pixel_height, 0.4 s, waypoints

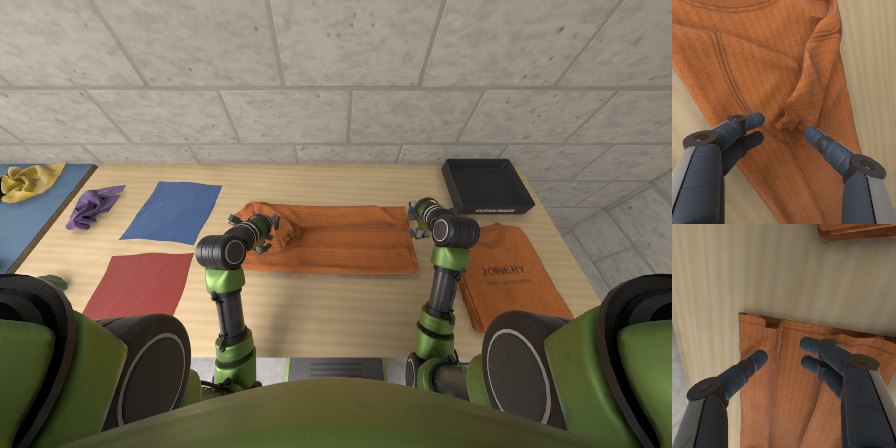R 253 624 394, 0 94 34, 21 33 -92, 35, tips 0 -27 146, 12 26 147, -12 26 147. L -207 619 344, 0 93 38, 50 -33 80, 43, tips 0 31 145, 12 -29 146, -12 -29 147. Base. Head 0 58. Camera 721, 0 85 53, 100 0 0

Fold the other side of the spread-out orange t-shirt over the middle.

R412222097500500500499t500500500i500500500m500500500 L269234093500501494493t500496500i500503500m500503500
